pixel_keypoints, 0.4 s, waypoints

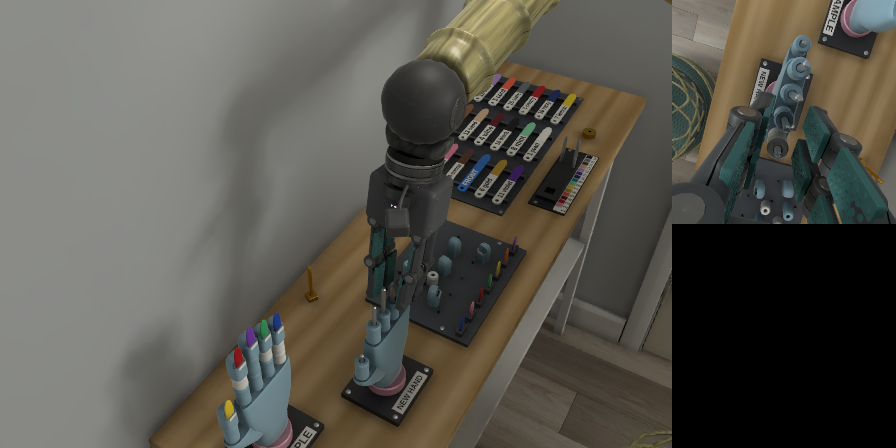R 72 70 837, -8 85 52, -84 -34 42, 27. Camera 791, -3 -74 -67

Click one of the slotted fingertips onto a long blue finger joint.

R581407485583552485549531486
